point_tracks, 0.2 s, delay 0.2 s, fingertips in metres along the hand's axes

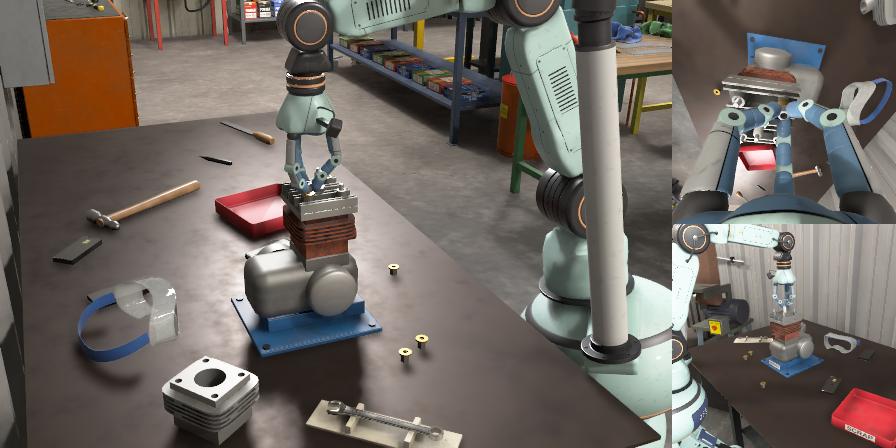R -46 -67 1226, 0 91 41, -100 0 1, 7, tips 0 -12 146, 10 6 146, -10 6 145. Base. Camera 711, 0 -91 -41
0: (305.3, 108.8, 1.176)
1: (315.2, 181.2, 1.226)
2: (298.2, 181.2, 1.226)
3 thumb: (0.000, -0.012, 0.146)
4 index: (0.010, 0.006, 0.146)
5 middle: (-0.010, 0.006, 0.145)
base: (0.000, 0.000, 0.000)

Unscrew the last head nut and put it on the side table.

0: (305.3, 109.4, 1.177)
1: (312.9, 181.5, 1.227)
2: (300.5, 181.9, 1.226)
3 thumb: (0.000, 0.000, 0.139)
4 index: (-0.005, -0.003, 0.136)
5 middle: (0.005, -0.002, 0.136)
